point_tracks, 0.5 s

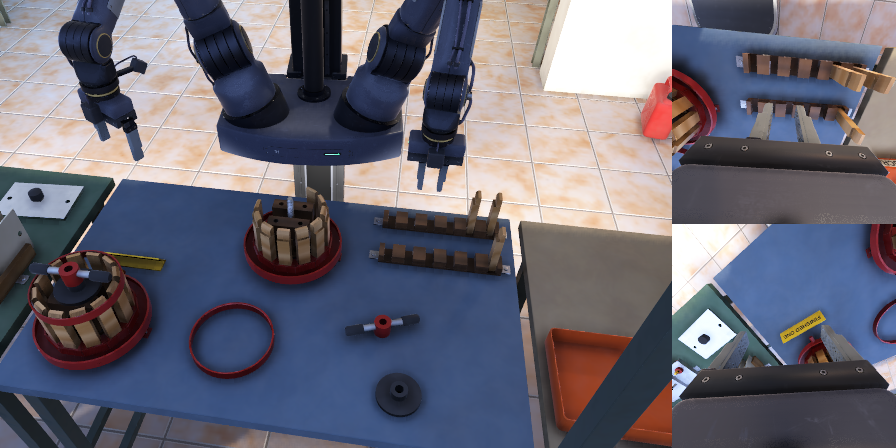R -447 -166 1135, 0 71 71, 80 43 -43, 100. L 202 -86 1174, -1 71 70, 99 11 -10, 30. Base. Camera 931, 0 -71 -70
0: (102.3, 92.4, 1.050)
1: (101.7, 132.6, 1.161)
2: (138.3, 153.9, 1.110)
10: (436.9, 136.9, 1.090)
11: (440.9, 184.1, 1.172)
12: (417.4, 181.6, 1.177)
base: (0.000, 0.000, 0.000)

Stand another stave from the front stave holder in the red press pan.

0: (102.4, 92.4, 1.050)
1: (101.8, 132.7, 1.161)
2: (138.3, 153.9, 1.110)
10: (487.9, 138.2, 1.105)
11: (488.7, 184.7, 1.187)
12: (465.2, 182.4, 1.192)
